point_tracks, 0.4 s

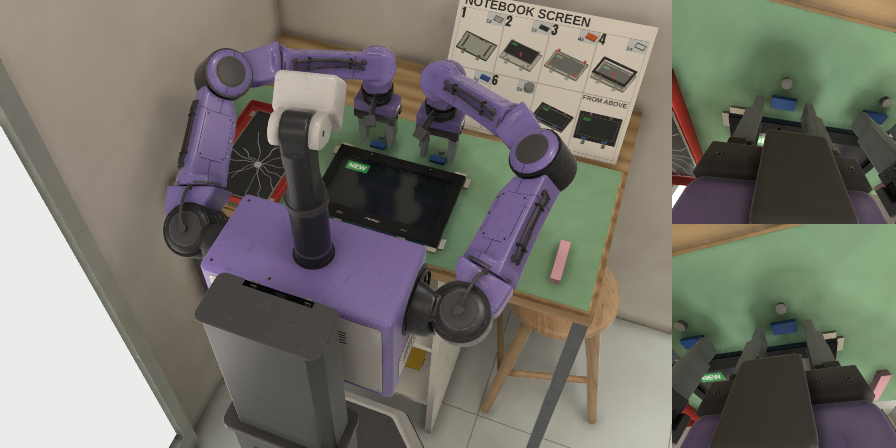R 228 -160 1636, 6 62 78, 92 27 -28, 53. L 97 -198 1676, 6 62 78, 92 27 -29, 53. Base. Camera 1228, -6 -62 -78
0: (440.0, 111.9, 1.543)
1: (421.5, 147.8, 1.647)
2: (452.9, 155.6, 1.626)
10: (376.6, 96.8, 1.583)
11: (392.3, 140.3, 1.666)
12: (362.4, 132.7, 1.687)
base: (0.000, 0.000, 0.000)

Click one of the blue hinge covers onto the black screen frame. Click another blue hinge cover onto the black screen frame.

0: (439.8, 116.1, 1.552)
1: (421.4, 151.5, 1.656)
2: (452.6, 159.4, 1.636)
10: (376.7, 101.0, 1.592)
11: (392.3, 144.1, 1.675)
12: (362.6, 136.3, 1.696)
